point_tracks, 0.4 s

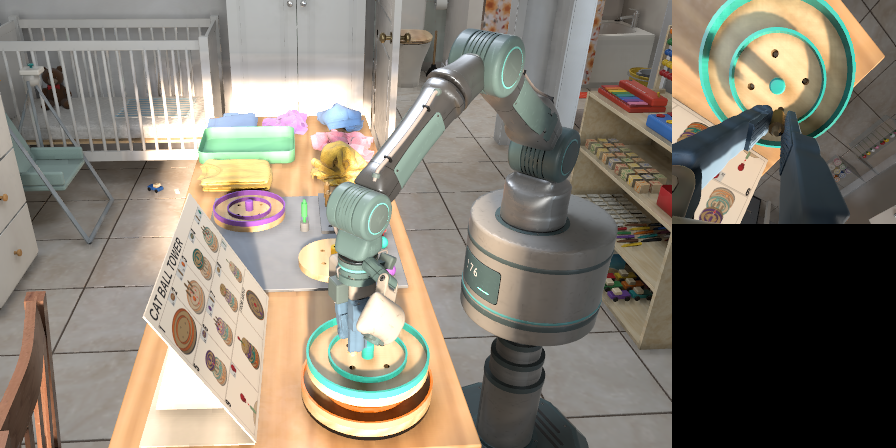R 33 199 1077, -1 88 47, 46 42 -78, 16. Base. Camera 823, 1 -88 -47
0: (356.3, 281.3, 1.021)
1: (349.7, 334.9, 1.091)
2: (360.0, 347.0, 1.063)
base: (0.000, 0.000, 0.000)

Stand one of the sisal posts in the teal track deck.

0: (356.6, 292.2, 1.026)
1: (350.5, 346.0, 1.094)
2: (359.5, 356.7, 1.069)
